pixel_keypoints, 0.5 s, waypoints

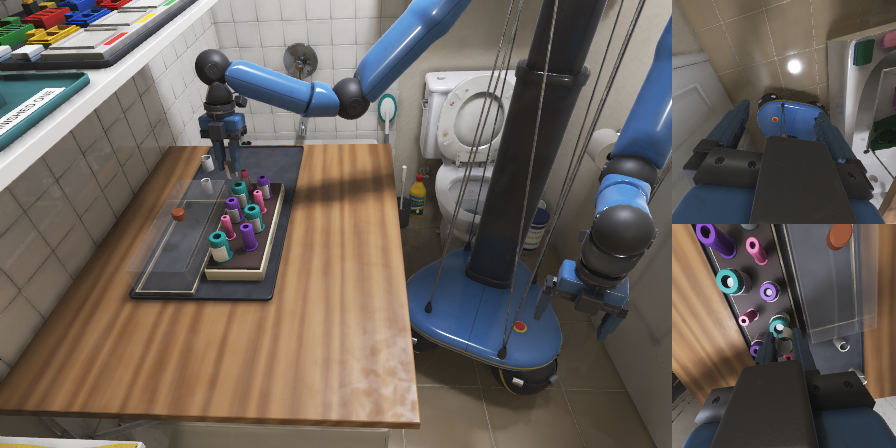R -260 -144 973, 2 85 52, -99 -7 14, 25. L 426 177 728, 4 75 66, -89 -27 37, 94. Camera 683, -4 -75 -66

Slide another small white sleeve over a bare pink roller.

R371362416394434432378441413 L756577500698626500766660500
